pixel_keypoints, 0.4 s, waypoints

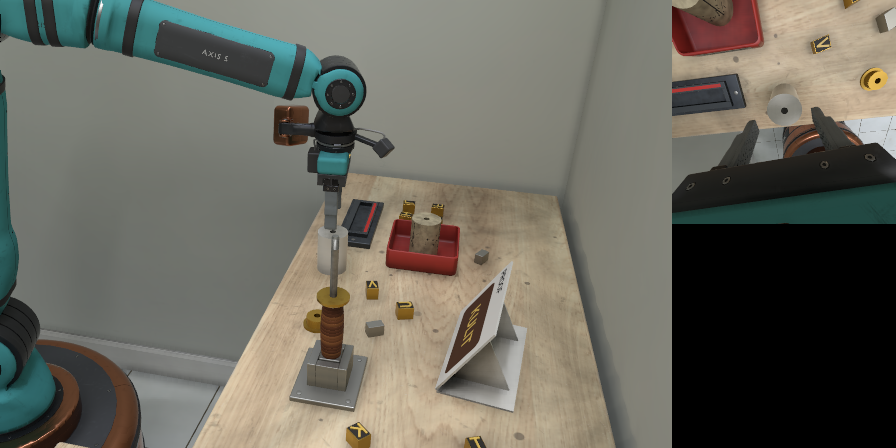R -5 -22 1125, -3 89 46, -10 46 -89, 72. Camera 614, 3 -89 -46

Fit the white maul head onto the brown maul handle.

R498431523
